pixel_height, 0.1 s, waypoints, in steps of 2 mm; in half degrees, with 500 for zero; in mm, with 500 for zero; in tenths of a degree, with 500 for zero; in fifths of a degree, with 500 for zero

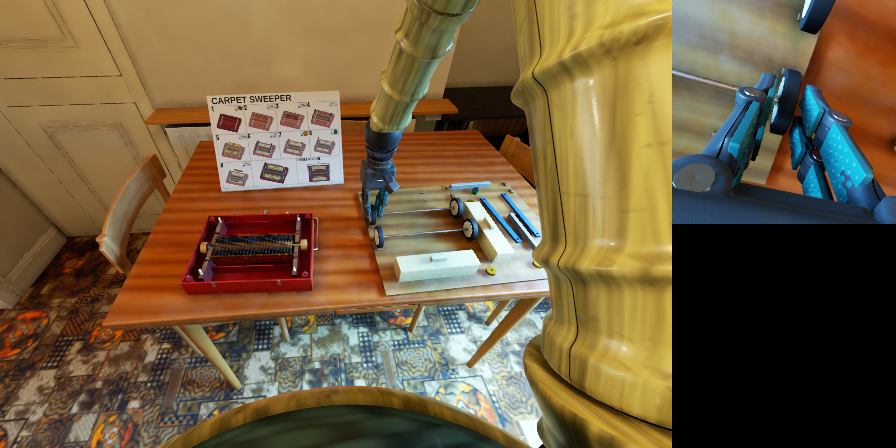R 106 532 608, -1 100 0, -99 -1 -12, 23. Base. Head -8 44. Camera 1372, 0 70 71, 100 0 0

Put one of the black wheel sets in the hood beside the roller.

R372207420499500500477 B500500501 E499500
